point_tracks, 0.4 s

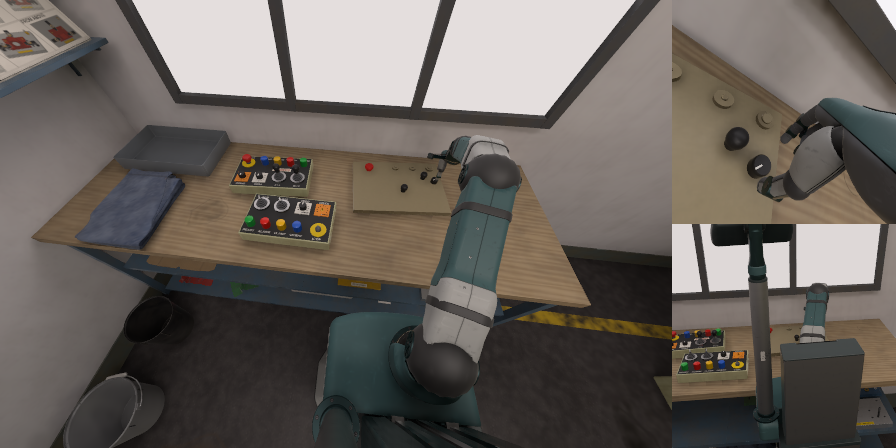R 442 -222 964, 0 57 82, 37 -77 53, 35, tips 15 12 124, 16 81 126, 6 43 74. Base. Camera 747, 0 -57 -82
0: (449.4, 147.9, 0.865)
1: (436.8, 175.6, 0.950)
2: (438.4, 167.4, 0.979)
3: (0.015, 0.012, 0.124)
4: (0.016, 0.081, 0.126)
5: (0.006, 0.043, 0.074)
base: (0.000, 0.000, 0.000)

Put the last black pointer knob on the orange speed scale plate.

0: (448.3, 150.1, 0.873)
1: (436.1, 177.0, 0.959)
2: (437.5, 169.6, 0.985)
3: (0.015, 0.018, 0.124)
4: (0.016, 0.076, 0.126)
